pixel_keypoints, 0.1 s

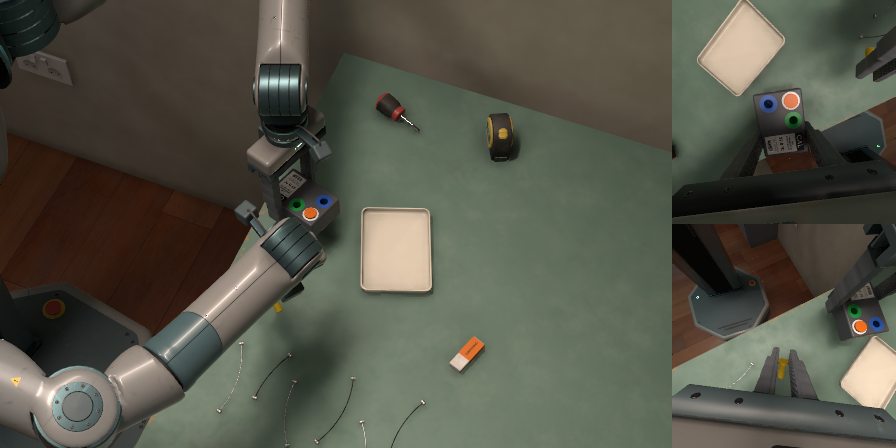R -106 96 1714, -18 24 96, 85 -45 27, 18. L -70 -42 1810, 3 57 82, -65 63 -42, 70. Camera 1573, 0 -54 -84

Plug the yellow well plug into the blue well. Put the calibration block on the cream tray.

R446577486426584489437576486 L447396488433488490473451484
